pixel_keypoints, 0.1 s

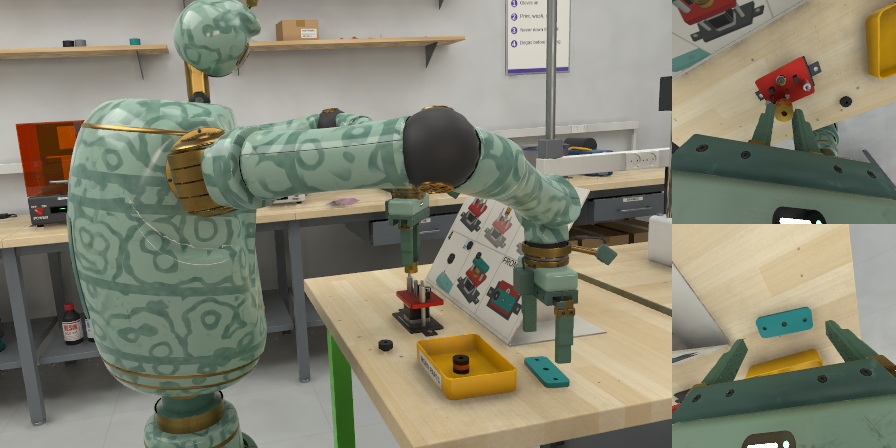R 322 176 868, 6 98 19, 6 19 -98, 110. L 147 65 1106, 5 98 20, -44 20 -88, 25. Base. Camera 1262, -6 -98 -19

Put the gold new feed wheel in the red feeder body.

R707557500 L572460501571552510575548491 B500500500
